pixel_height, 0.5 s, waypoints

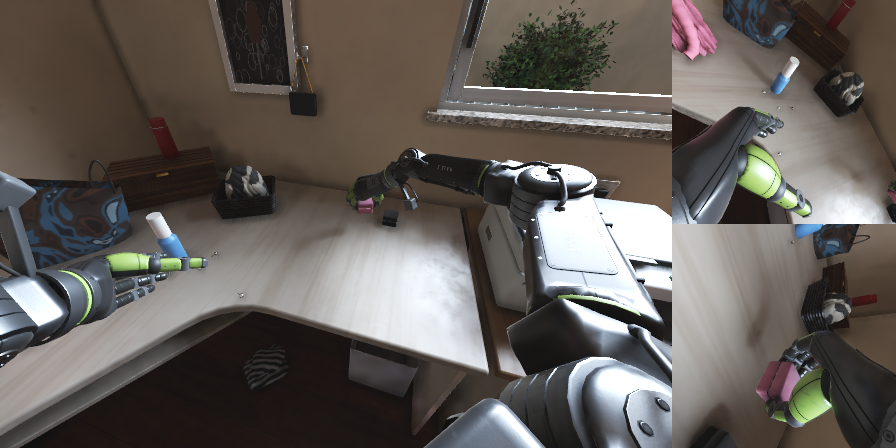R 93 435 652, 0 86 51, -100 3 -6, 45, tips 16 16 124, 21 76 125, 4 76 125, -13 75 122, -27 72 110. L -249 281 261, 52 51 68, 85 -36 -38, 96, tips 15 12 123, 21 -106 124, 4 -106 125, -13 -107 122, -28 -104 102. Head -28 38. Camera 529, 0 62 79, 100 0 0

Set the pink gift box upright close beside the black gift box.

R391197074501538499485t501518497i500489498m500495499r500498499l500500500 L177261248500500500500
